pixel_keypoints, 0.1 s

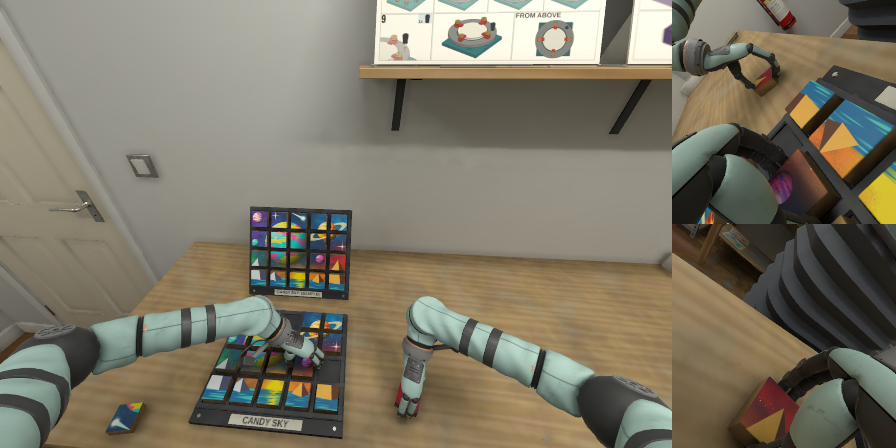R 166 401 562, 1 83 56, -47 50 -73, 48, tips 13 6 104, 18 67 105, 3 66 106. L -80 353 613, 0 83 56, -100 -4 7, 49, tips 13 -8 105, 18 -70 105, 4 -70 105. Base. Head 4 32. Camera 665, 0 -83 -56

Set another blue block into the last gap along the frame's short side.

R580720502573742491568775514t500515500i499492499m500497499 L463667498452706498482709497t500502500i500499500m500499500 B500500500 E500500
